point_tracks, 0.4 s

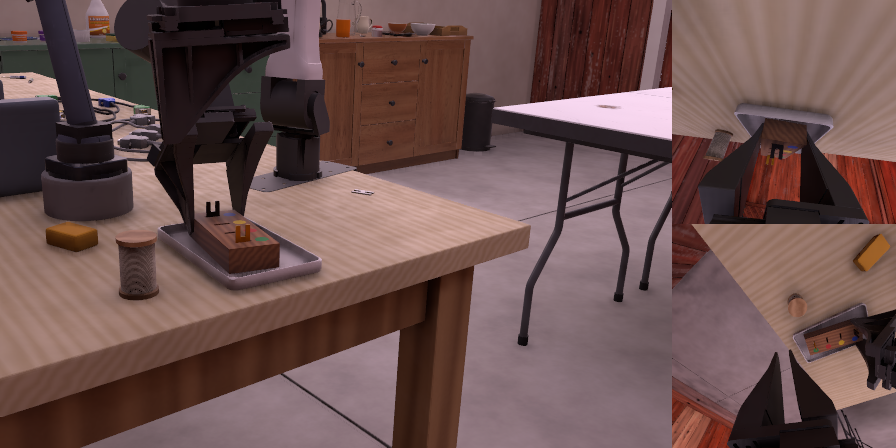R -130 -76 575, 4 95 31, -32 -28 91, 14. L -129 -4 774, 25 94 -25, 88 -11 46, 50. Camera 258, 3 -95 -31
0: (150.8, -36.1, 0.538)
1: (171.7, 129.6, 0.560)
2: (166.7, 122.7, 0.591)
10: (190.4, 117.2, 0.804)
11: (243.8, 216.0, 0.790)
12: (180.6, 223.0, 0.758)

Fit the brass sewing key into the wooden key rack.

0: (150.8, -36.1, 0.538)
1: (171.7, 129.6, 0.560)
2: (166.8, 122.7, 0.591)
10: (189.9, 118.5, 0.804)
11: (249.8, 216.7, 0.793)
12: (172.9, 225.2, 0.754)
